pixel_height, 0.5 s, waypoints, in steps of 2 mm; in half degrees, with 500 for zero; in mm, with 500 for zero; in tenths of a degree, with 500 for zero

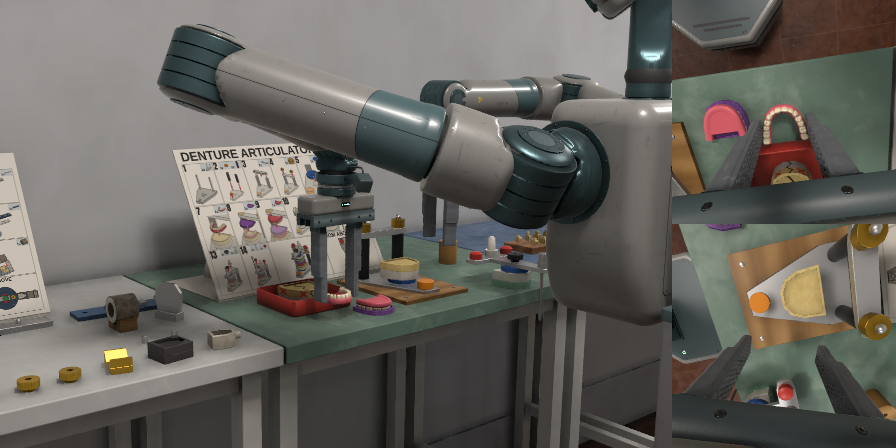R 200 295 1578, -1 100 0, -30 0 95, 82. L 3 354 1364, 1 100 0, -78 1 -62, 55. Base. Camera 1220, 0 17 99, 100 -1 0

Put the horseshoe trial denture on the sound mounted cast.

R478238457500386499500 L374260448500501501490 B500500500
